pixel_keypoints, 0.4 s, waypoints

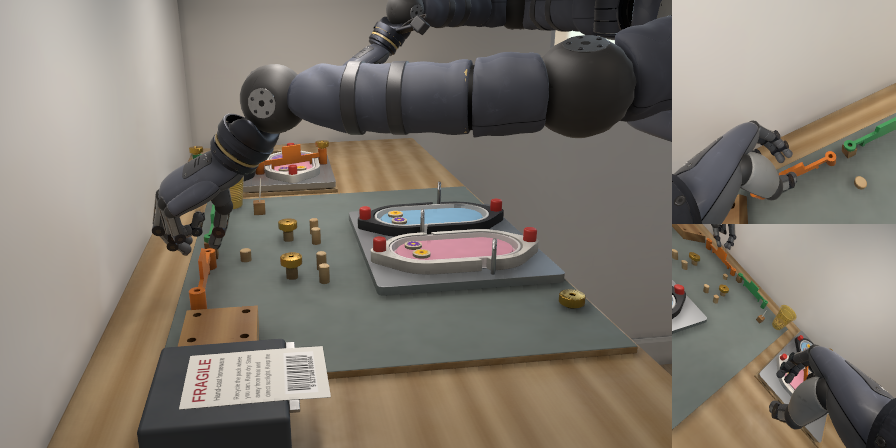R 47 -214 1250, 3 94 33, -94 14 -32, 34, tips 15 22 124, 24 71 126, 6 71 125, -10 40 66, -22 39 60. L -172 20 800, 0 80 59, 99 -6 9, 20, tips 15 -29 125, 24 -64 125, 6 -65 126, -10 -40 66, -22 -39 59. Base. Camera 360, -3 -94 -33

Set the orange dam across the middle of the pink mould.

R522243500534335499511339501t500500500i500500500m500500500r500500500l500500499 L353430512t500500500i500500500m500500500r500500500l501500500 B500500500
